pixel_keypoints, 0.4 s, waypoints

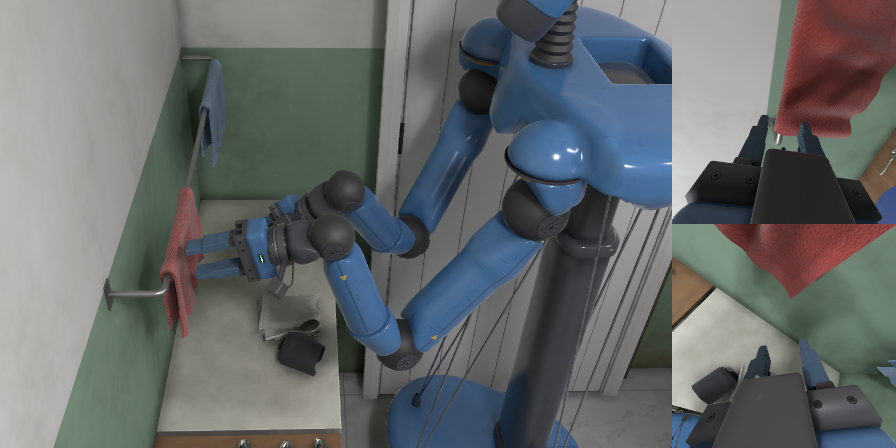R -155 40 1427, -78 46 44, -46 -88 10, 43. L -225 58 1174, -98 17 9, 19 77 61, 43. Base. Camera 2014, 2 -79 -62

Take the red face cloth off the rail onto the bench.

R453460464403509461389466441 L433533500369572500357530500 B500500500
